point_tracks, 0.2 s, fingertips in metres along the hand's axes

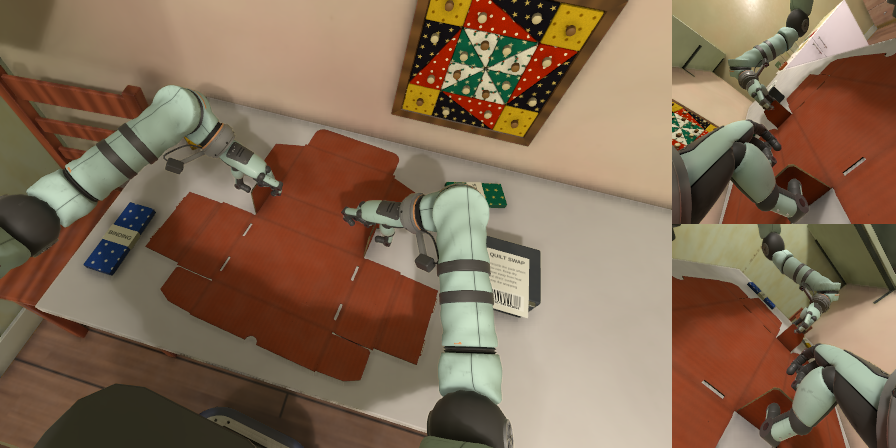R 51 16 702, -24 44 87, -85 -52 3, 28, tips 13 11 91, 13 67 91, 5 37 62. L -144 -59 736, 14 58 80, -94 -17 28, 29, tips 13 -11 91, 13 -68 91, 5 -37 62. Base. Camera 659, 6 -54 -84
0: (385.0, 200.2, 0.598)
1: (373.5, 238.6, 0.702)
2: (351.3, 225.0, 0.703)
3 thumb: (0.013, 0.011, 0.091)
4 index: (0.013, 0.067, 0.091)
5 middle: (0.005, 0.037, 0.062)
10: (240.4, 147.2, 0.640)
11: (250.2, 191.2, 0.743)
12: (272.3, 194.8, 0.729)
13 thumb: (0.013, -0.011, 0.091)
14 index: (0.013, -0.068, 0.091)
15 middle: (0.005, -0.037, 0.062)
base: (0.000, 0.000, 0.000)

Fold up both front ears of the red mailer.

0: (379.6, 223.7, 0.576)
1: (373.8, 262.4, 0.677)
2: (350.2, 249.2, 0.682)
4 index: (0.014, 0.068, 0.092)
5 middle: (0.005, 0.037, 0.061)
10: (223.4, 165.0, 0.619)
11: (230.6, 206.1, 0.723)
12: (253.6, 211.5, 0.713)
13 thumb: (0.013, -0.010, 0.090)
14 index: (0.013, -0.067, 0.091)
